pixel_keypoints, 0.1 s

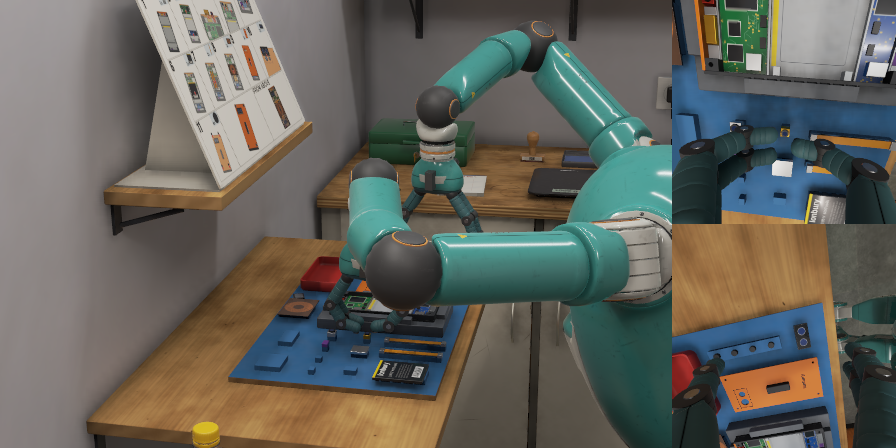R 175 28 1944, 2 95 31, 91 10 -39, 126, tips 0 -75 146, 12 74 147, -12 74 147. L 45 162 1695, -4 95 32, 97 11 -20, 12, tips 0 15 130, 12 -14 131, -12 -14 131. Base. Camera 1602, -2 -95 -30

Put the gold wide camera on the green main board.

R599423500t500500500i500500500m500500500 L533549500539661500518657500t500499500i500500500m500500500 B500500500
